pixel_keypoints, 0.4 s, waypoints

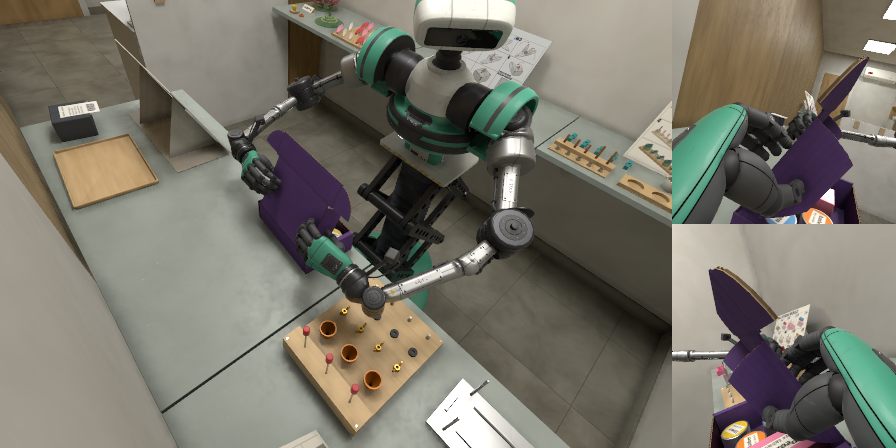R -151 -114 921, 79 62 -2, -18 20 -96, 42, tips 15 19 124, 22 78 126, 4 74 125, -13 74 121, -27 76 110. L -39 13 822, -22 -48 85, 78 43 45, 37, tips 15 -22 124, 22 -73 125, 4 -73 125, -12 -74 122, -27 -76 109. Base. Camera 1574, 11 -68 -73

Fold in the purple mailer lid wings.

R418398517450443516447443535t500507499i499491499m499499500r500495500l500495500 L500543525495521529478499525t498501501r500499500l500500500 B500500501
